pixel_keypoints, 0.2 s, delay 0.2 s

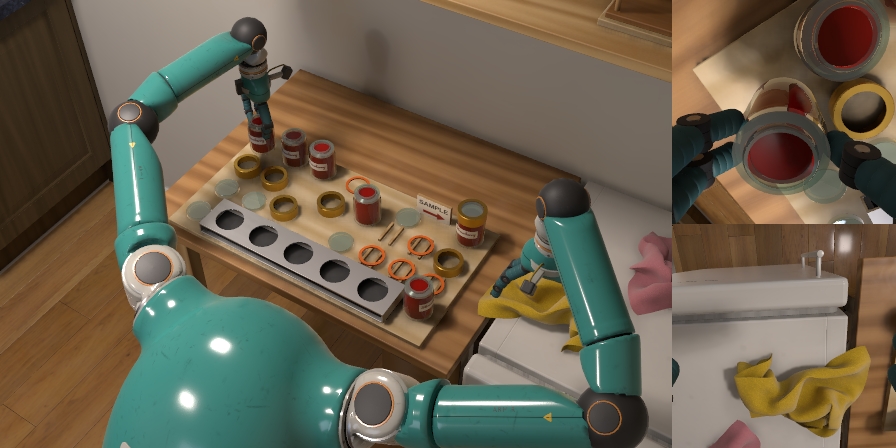R 329 130 1430, 4 68 74, -83 -39 40, 126, tips 0 -75 146, 12 74 147, -12 74 147. L -164 -216 1943, 4 67 74, 39 67 -63, 47, tips 0 32 145, 12 -32 146, -12 -33 147. Base. Camera 1383, -4 -68 -73

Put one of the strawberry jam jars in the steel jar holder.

R713546500i500500500m500500500 L403309457415387461404364457t500471490i500524494m500525493 B500500500
